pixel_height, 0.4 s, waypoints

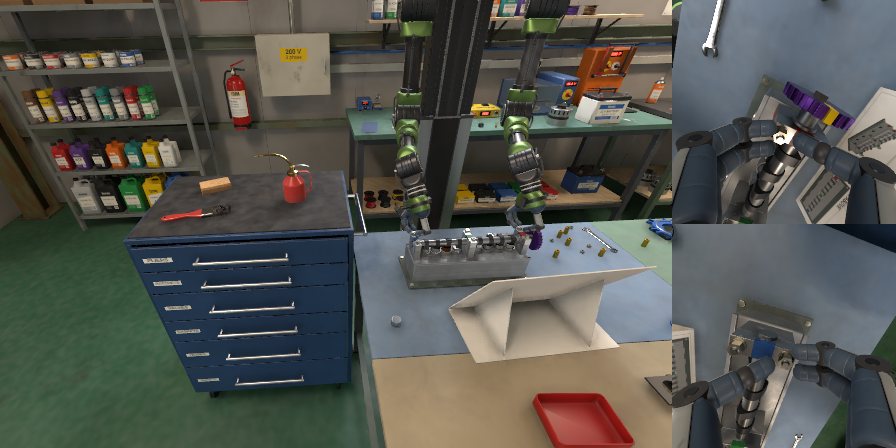R 257 645 897, 0 100 0, -43 0 90, 16, tips 0 -17 129, 12 16 131, -12 16 131. L 630 646 917, 0 100 0, 43 0 -90, 16, tips 0 17 129, 12 -16 130, -12 -16 130. Base. Camera 802, -1 56 83, 100 2 0

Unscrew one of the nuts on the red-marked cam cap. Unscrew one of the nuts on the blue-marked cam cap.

R413234152500499499501t500500501i500500500m500500500 L519230151500500499501t500500500i500499499m500499499 B500500500
